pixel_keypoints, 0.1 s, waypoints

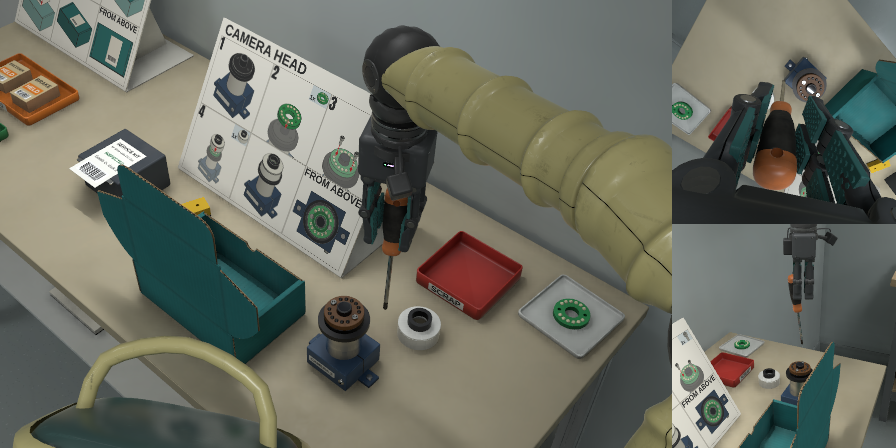R 70 1 1048, -1 73 69, -95 -22 22, 32. Camera 1832, 1 -72 -70

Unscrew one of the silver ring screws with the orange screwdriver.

R553371509560496503538468515
